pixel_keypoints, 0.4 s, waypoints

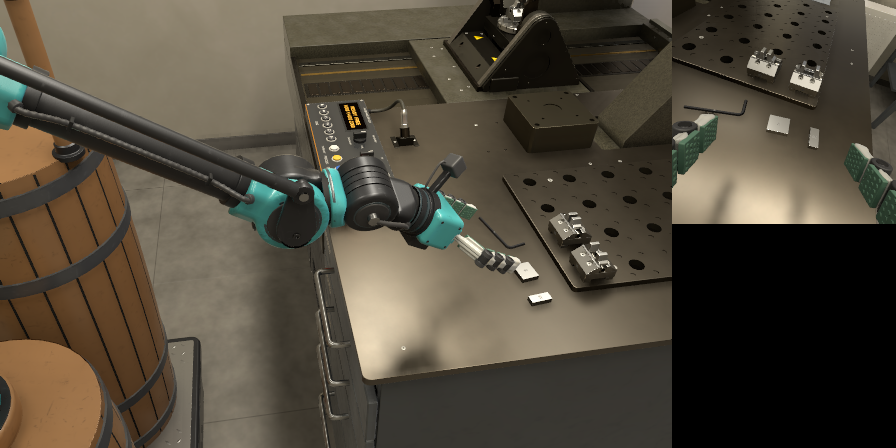R 240 22 905, 79 24 56, 33 62 -72, 116. Camera 709, 0 -76 -65

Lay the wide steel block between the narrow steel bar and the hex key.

done
